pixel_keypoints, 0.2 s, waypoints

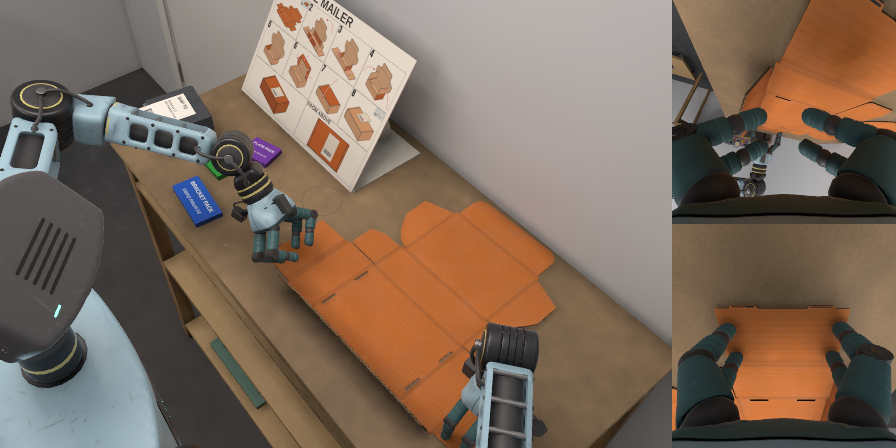R 228 307 1044, 0 63 77, -76 50 -41, 100, tips 18 -58 131, 19 58 131, -19 58 131, -19 -58 131. L -65 60 1182, 49 82 30, 52 -55 65, 29, tips 19 23 109, 19 -22 109, -19 -24 110, -19 23 109. Base. Camera 1018, 0 -64 -77

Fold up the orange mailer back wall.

R654745508665762506617831508t500501501i500498501m500499501r500501501 L449448506483517521476541511t500500500i500500500m500500500r500500500 B500500500
